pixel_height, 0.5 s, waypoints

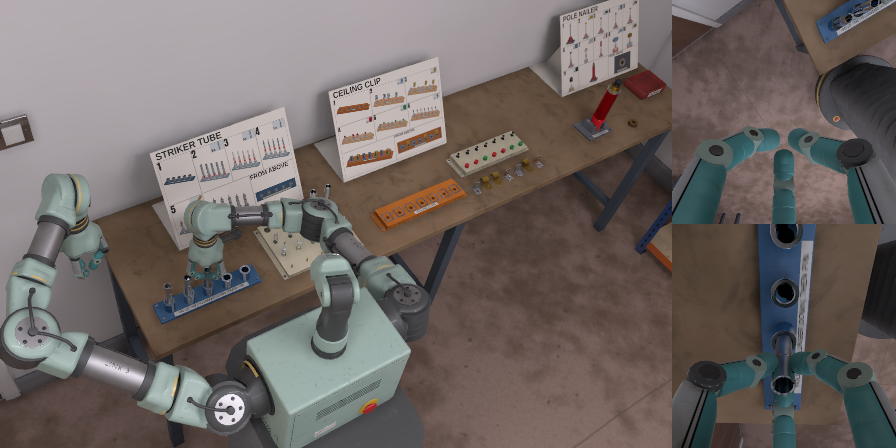R -162 1581 1067, 0 100 1, 5 1 -100, 13, tips 0 -14 146, 12 7 146, -13 7 146. L -390 1298 872, 0 100 0, 85 0 52, 9, tips 0 13 147, 11 -6 146, -11 -6 147. Base. Camera 1687, 9 78 62, 99 -11 0

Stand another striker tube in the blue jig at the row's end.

R206272106500500500511t500494500i504503500m496503500 L085266388500500500501t500500500i500500500m500500500 B500500500
